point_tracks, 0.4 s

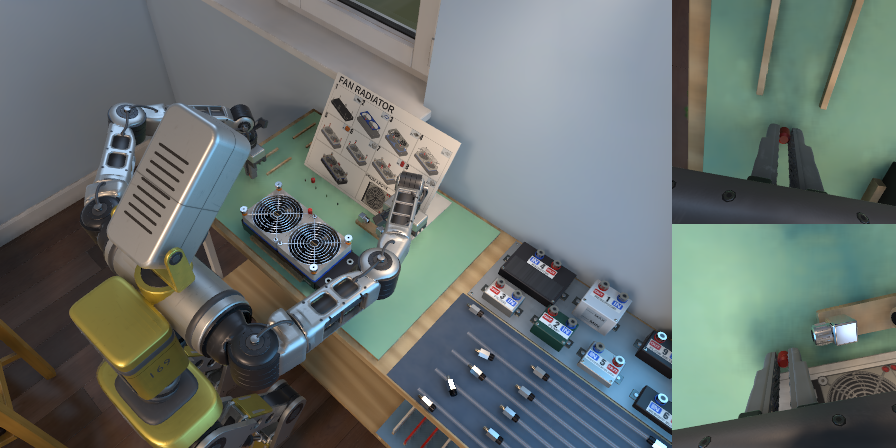R 176 36 1405, 0 62 79, -72 -55 42, 11. L -255 -154 1552, 0 61 79, 72 55 -42, 11. Base. Camera 1938, 0 -62 -79
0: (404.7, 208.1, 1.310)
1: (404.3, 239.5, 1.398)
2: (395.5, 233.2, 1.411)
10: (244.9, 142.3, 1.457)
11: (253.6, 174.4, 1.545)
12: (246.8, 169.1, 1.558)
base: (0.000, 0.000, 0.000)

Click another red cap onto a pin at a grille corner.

0: (404.8, 208.0, 1.310)
1: (402.8, 238.3, 1.401)
2: (397.1, 234.2, 1.409)
10: (245.6, 139.8, 1.416)
11: (253.0, 172.2, 1.506)
12: (249.1, 168.4, 1.516)
